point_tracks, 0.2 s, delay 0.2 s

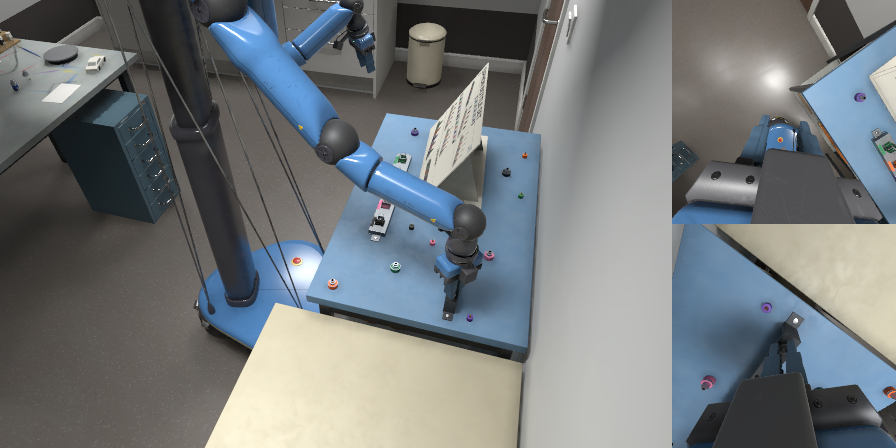R 274 154 1176, 4 70 71, -89 35 -30, 11. L 107 -542 1717, 26 60 76, 44 62 -65, 40. Base. Camera 1067, -4 -70 -71
0: (459.1, 255.2, 1.091)
1: (457.5, 286.4, 1.181)
2: (446.7, 291.5, 1.172)
10: (358.2, 33.2, 1.626)
11: (370.5, 68.0, 1.698)
12: (362.0, 60.6, 1.737)
base: (0.000, 0.000, 0.000)

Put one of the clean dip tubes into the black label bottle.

0: (459.0, 255.0, 1.092)
1: (455.6, 287.2, 1.180)
2: (448.5, 290.6, 1.173)
10: (358.1, 33.2, 1.626)
11: (370.5, 68.0, 1.698)
12: (361.9, 60.6, 1.737)
